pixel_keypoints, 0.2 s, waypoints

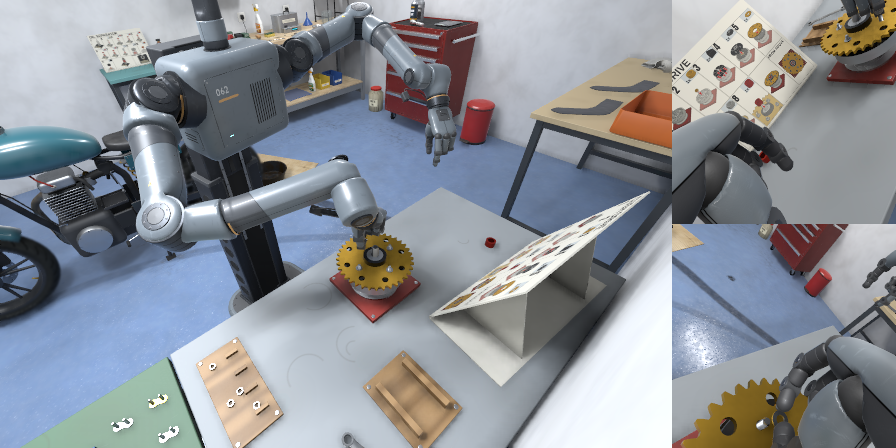R 73 42 778, 6 76 65, 40 -62 68, 2, tips 17 32 107, 25 57 109, 6 45 65, -13 42 58. L 300 -210 952, 6 75 65, -18 -64 75, 36, tips 17 -10 124, 27 -82 125, 6 -44 75, -13 -40 67. Base. Camera 668, -6 -75 -66

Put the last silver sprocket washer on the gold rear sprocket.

R528468503527528506529522499t501504498i500496499m500500500r500500500 L603339499593391496599402503t500500500i500500500m500500500r500500500 B500500500
